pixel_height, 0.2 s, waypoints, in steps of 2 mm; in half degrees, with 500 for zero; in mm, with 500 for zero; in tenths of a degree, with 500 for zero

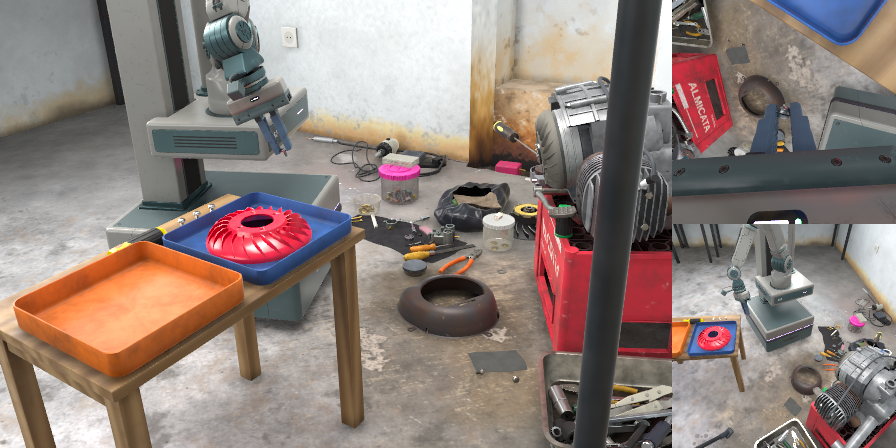R -131 429 1316, 35 94 -2, -93 35 7, 12. Base. Camera 952, -2 42 91, 100 6 0

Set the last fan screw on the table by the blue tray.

R227169246506516536496 B500500500
